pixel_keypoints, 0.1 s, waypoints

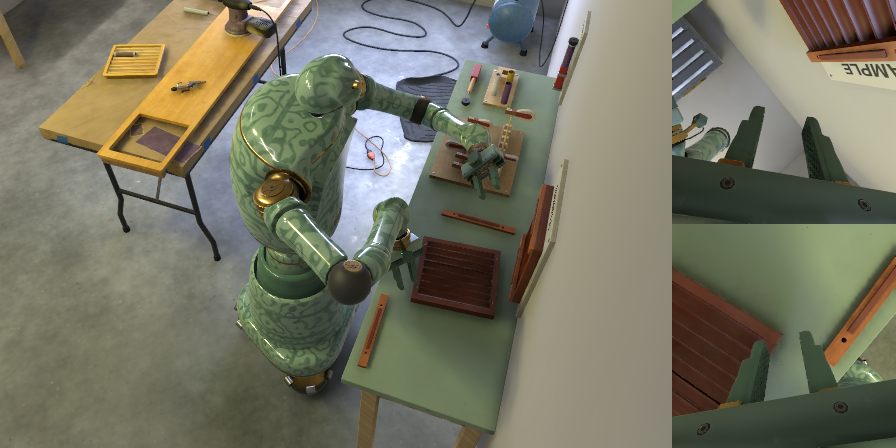R 186 151 1535, 24 83 49, -88 41 -25, 31. L 398 -90 1524, -1 73 -69, 66 -51 -55, 38. Camera 1361, 0 -65 -76

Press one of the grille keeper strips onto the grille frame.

R555541489569598483549604487 L643403500659438500642456500
